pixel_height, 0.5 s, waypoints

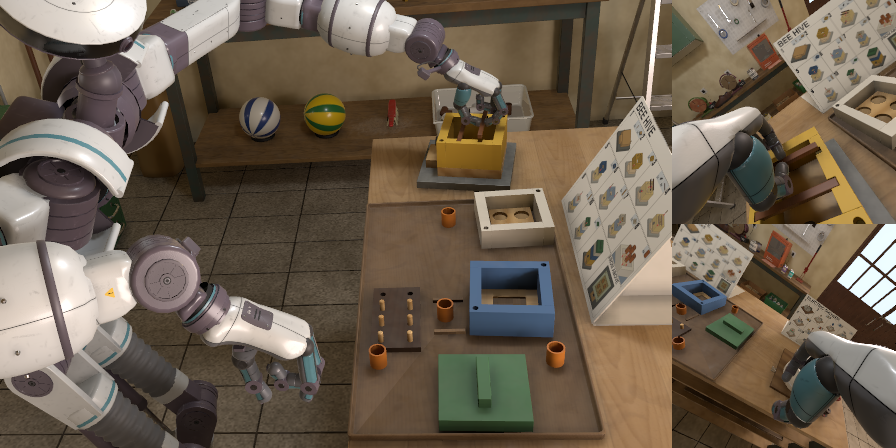R -149 773 732, -1 100 0, 100 1 -9, 21, tips 21 29 153, 23 86 155, 9 55 93. L 265 928 1701, 9 100 -2, -98 9 19, 0, tips 24 -45 133, 27 -70 135, 8 -56 78. Base. Camera 1054, -6 57 82, 99 10 0

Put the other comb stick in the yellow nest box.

R284390281500500500499t500500500i500500500m500500500 L482126121500500499501t501496498i500505498m500500500 B500500500
